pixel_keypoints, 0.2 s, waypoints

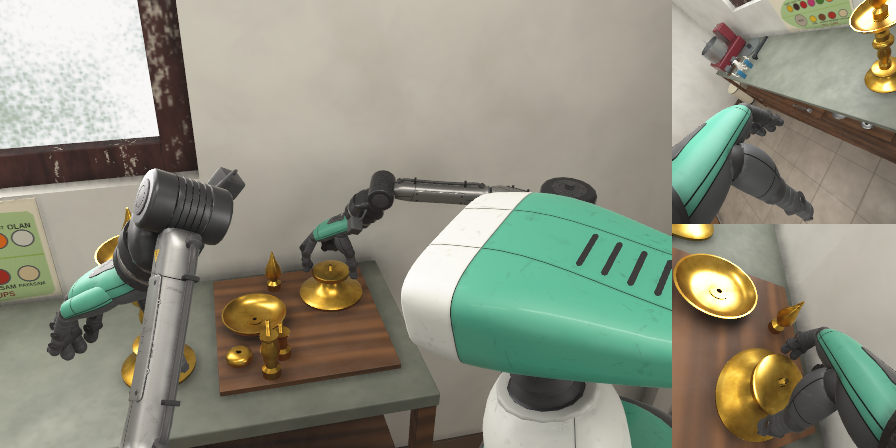R -12 94 1265, 2 86 50, -93 -17 32, 87, tips 15 -4 124, 24 98 125, 6 97 125, -10 40 62, -22 39 55. L -216 132 639, 1 87 50, 94 17 -31, 96, tips 15 12 123, 21 -106 124, 4 -106 125, -13 -107 122, -28 -104 102. Base. Camera 1568, -1 -87 -50

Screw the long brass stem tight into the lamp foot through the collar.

R490485490517569489467553492t500500500i500500500m500500500r500500502l500500501 L274541499343703500252666499 B500500500
